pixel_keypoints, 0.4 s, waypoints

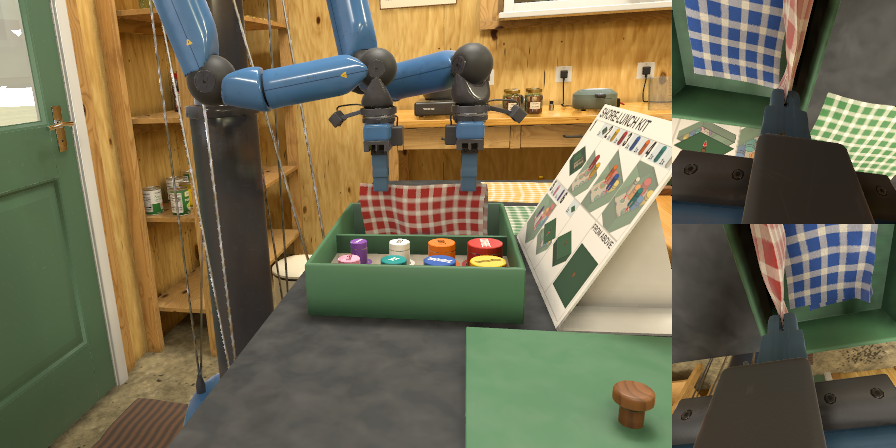R 90 -78 1120, 6 96 27, -21 28 -94, 2. L 256 -77 1087, 4 96 28, 21 -28 94, 2. Base. Camera 357, -5 -96 -27

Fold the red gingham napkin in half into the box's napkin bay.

R540375472543465475541471470 L631372472630465474631470469 B500500500
